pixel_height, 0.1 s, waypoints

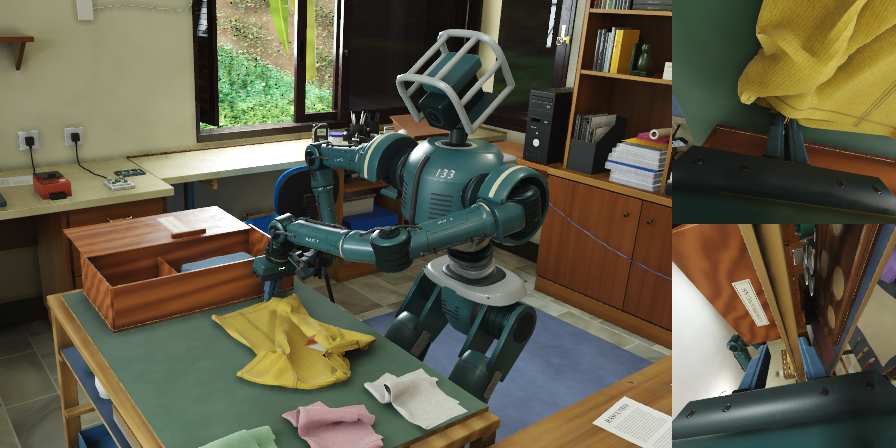R -70 764 1831, -42 -2 -91, -2 100 -1, 40. L -145 734 1568, -18 96 20, -81 -2 -59, 4. Base. Camera 764, 1 32 95, 100 -3 0

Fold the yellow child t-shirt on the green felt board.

R303267000501500500500 L273294030501503499497 B500500500
